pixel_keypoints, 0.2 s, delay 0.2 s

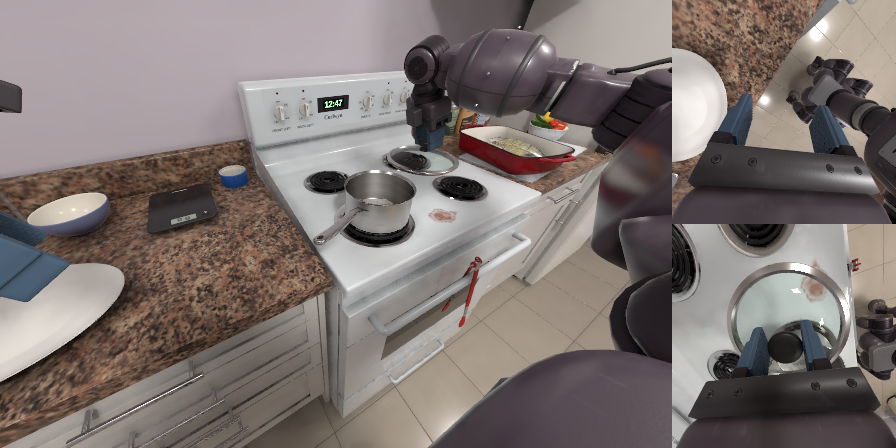R 231 -209 593, 28 68 68, 37 57 -73, 40. L -283 30 214, 26 57 78, 83 29 -48, 72. Camera 1308, 0 -79 -61

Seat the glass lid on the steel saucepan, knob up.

R553308424553383430566394438 L062388501
